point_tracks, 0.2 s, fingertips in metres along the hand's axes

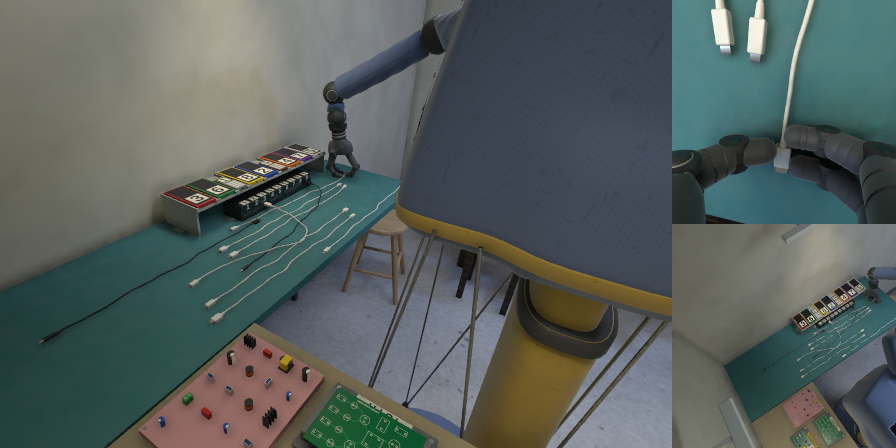R 34 -211 1643, 12 84 53, -88 -16 44, 8, tips 0 -18 159, 15 9 160, -15 16 160. Base. Camera 629, 5 -87 -49
0: (339.7, 149.8, 1.579)
1: (345.6, 175.6, 1.637)
2: (340.0, 175.0, 1.649)
3 thumb: (0.000, -0.018, 0.159)
4 index: (0.015, 0.009, 0.160)
5 middle: (-0.015, 0.016, 0.160)
base: (0.000, 0.000, 0.000)

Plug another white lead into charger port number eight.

0: (340.0, 150.3, 1.580)
1: (345.1, 176.0, 1.640)
2: (341.1, 175.5, 1.649)
3 thumb: (0.000, -0.011, 0.156)
4 index: (0.015, 0.005, 0.158)
5 middle: (-0.015, 0.010, 0.158)
